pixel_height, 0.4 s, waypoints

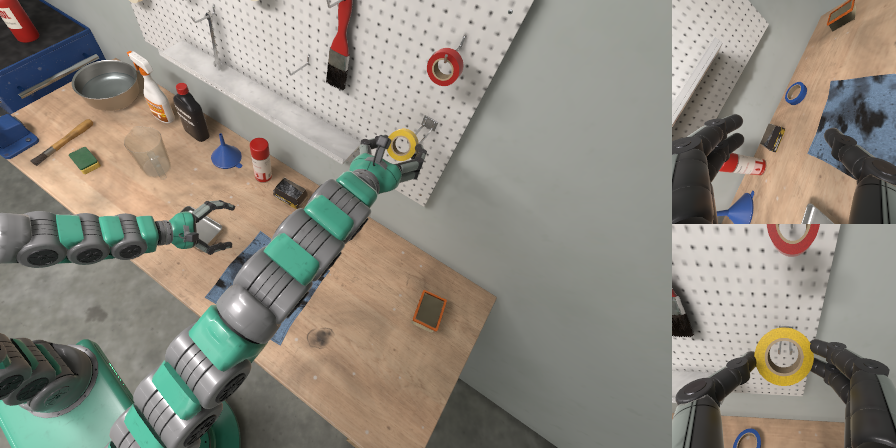R 173 529 503, 54 22 81, 84 -9 -54, 53, tips 0 -36 145, 12 35 147, -12 33 146. L -222 857 493, 80 43 41, -3 72 -70, 89, tips 0 54 145, 12 -53 147, -12 -53 147. Camera 1105, 7 85 51, 100 -8 0

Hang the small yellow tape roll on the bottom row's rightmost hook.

R407146538500502500485t500513497i500488498m500489498 L226225248500500500501t500499500i500500500m500500500
